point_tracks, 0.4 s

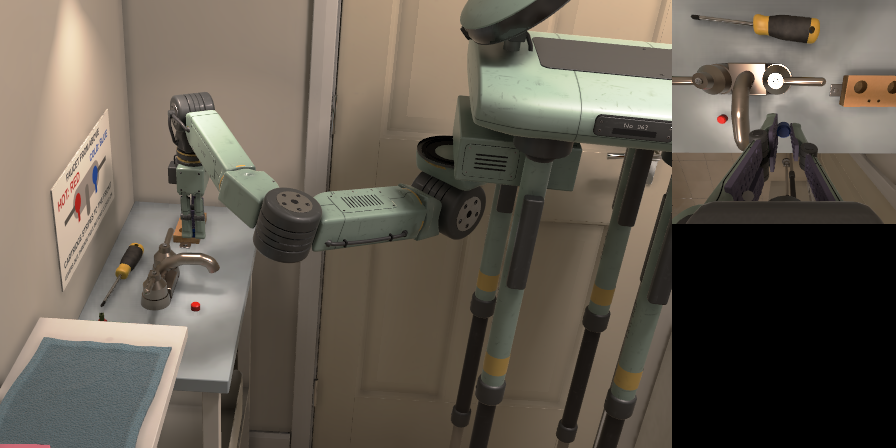R -282 5 1679, -7 87 49, 2 -49 87, 16. Camera 954, 6 -87 -49
0: (192.7, 171.6, 1.620)
1: (192.3, 230.1, 1.663)
2: (195.2, 221.3, 1.695)

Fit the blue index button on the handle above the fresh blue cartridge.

0: (161.5, 177.1, 1.616)
1: (162.6, 233.7, 1.665)
2: (164.6, 228.7, 1.683)
